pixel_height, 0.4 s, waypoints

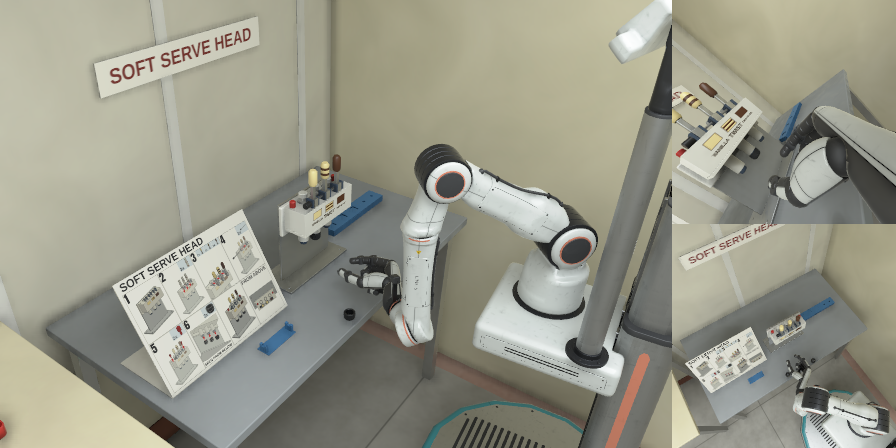R 53 1013 1384, -85 11 52, 52 0 85, 21, tips 22 37 177, 22 97 178, 9 61 104, -14 57 92, -30 55 83. Base. Camera 1128, 1 53 85, 100 -1 0

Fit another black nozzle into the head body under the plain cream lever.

R366321022502508501501t500500500i500500500m500500500r500500502l501500501 B500500500
